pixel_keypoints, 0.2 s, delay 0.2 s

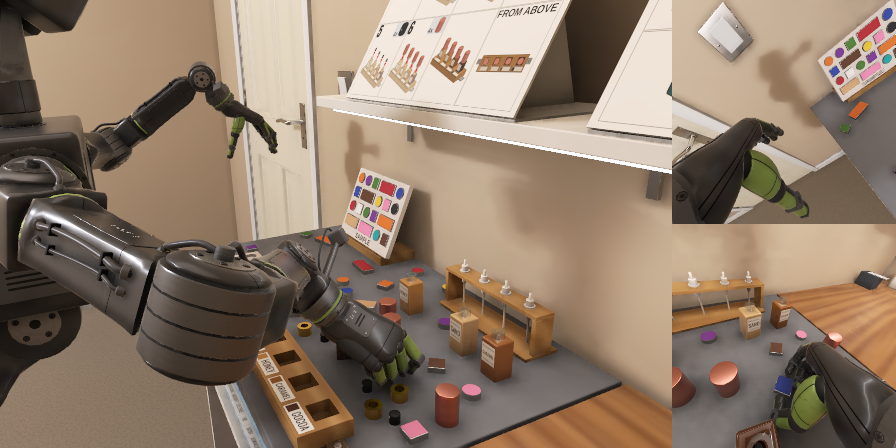R 78 213 771, 24 75 61, 86 14 -50, 18, tips 17 24 107, 17 70 108, 6 43 74, -10 40 66, -22 39 59. L -220 -190 1360, 4 95 31, -91 17 -38, 96, tips 15 12 123, 21 -106 124, 4 -106 125, -13 -107 122, -28 -104 102. Base. Camera 448, -4 -95 -31

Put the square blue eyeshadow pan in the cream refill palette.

R535636499541709497561717501t500506500i500494500m500500500r500500500l500500500 L412321500 B500500500
